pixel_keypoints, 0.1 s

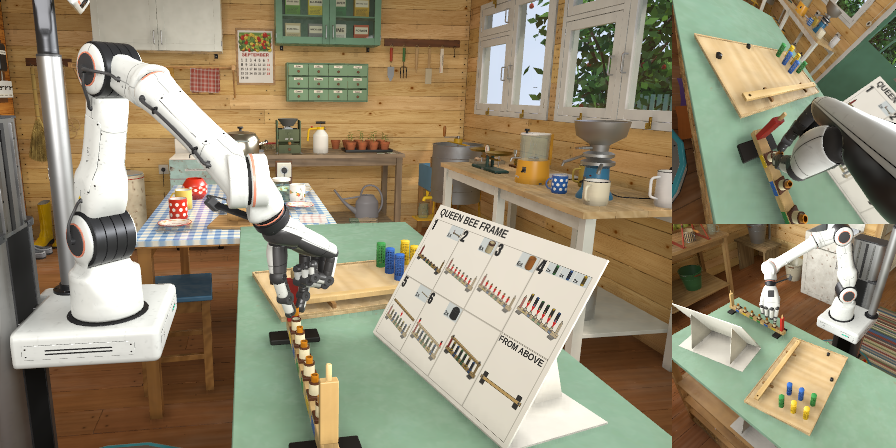R -77 155 1061, -1 97 22, 65 -17 74, 0, tips 22 51 177, 23 79 178, 9 63 94, -14 59 84, -31 58 76. Base. Camera 486, 1 -97 -23

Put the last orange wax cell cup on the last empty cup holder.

R460534502456625502463621502t501506498i500495498m500500500r500500500l501500500 B500500500
